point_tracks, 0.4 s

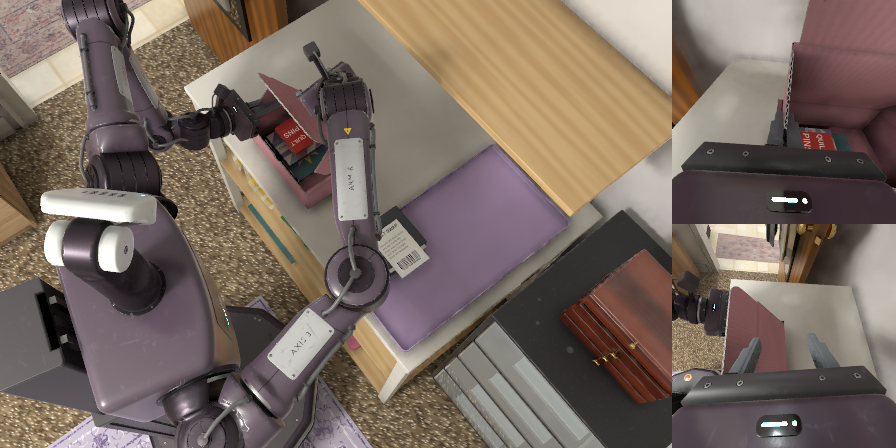R -41 -285 1229, -28 -31 91, 78 -63 2, 67. L -150 -282 1405, 75 -39 53, 60 74 -30, 2. Base. Camera 1312, 0 -37 -93
0: (331.0, 90.4, 1.120)
1: (298.6, 96.9, 1.228)
2: (331.7, 70.5, 1.230)
10: (227.5, 117.7, 1.341)
11: (273.7, 105.5, 1.401)
12: (268.2, 99.1, 1.408)
base: (0.000, 0.000, 0.000)

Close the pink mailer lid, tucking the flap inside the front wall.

0: (327.7, 93.7, 1.122)
1: (295.7, 100.0, 1.230)
2: (328.7, 73.6, 1.232)
10: (228.0, 117.7, 1.343)
11: (273.7, 105.8, 1.406)
12: (268.8, 100.0, 1.412)
